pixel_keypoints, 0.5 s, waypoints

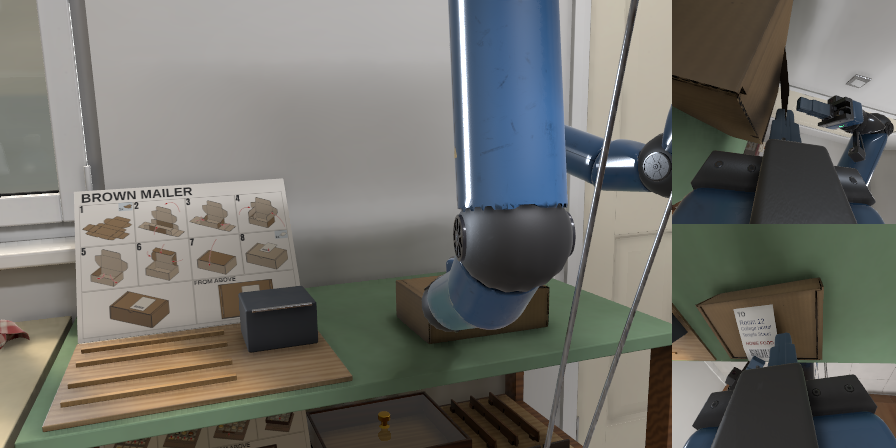R 301 37 1092, -14 99 3, 95 13 28, 0. L 245 93 1007, 39 -9 92, -6 -100 -7, 0. Base. Camera 376, -4 -98 -17

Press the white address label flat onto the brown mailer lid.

R642452491628545491637546491 L626607499638580499639593499 B500500500
